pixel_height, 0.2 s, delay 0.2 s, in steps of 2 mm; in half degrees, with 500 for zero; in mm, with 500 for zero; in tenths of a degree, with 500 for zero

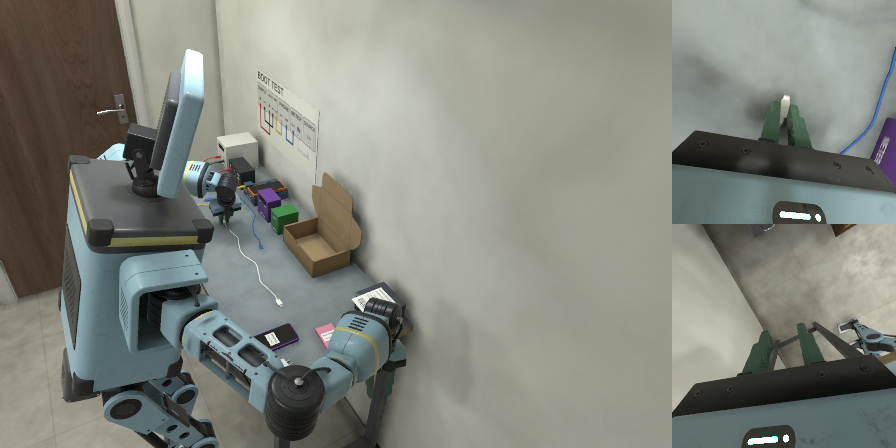R 176 942 659, 7 96 -26, -96 0 -28, 36. L -368 1043 1468, -18 94 29, 84 0 54, 12. Base. Camera 1907, 4 57 82, 100 -7 0

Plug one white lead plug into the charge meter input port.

R379389483500500500500 L223216439500507499489 B500500500
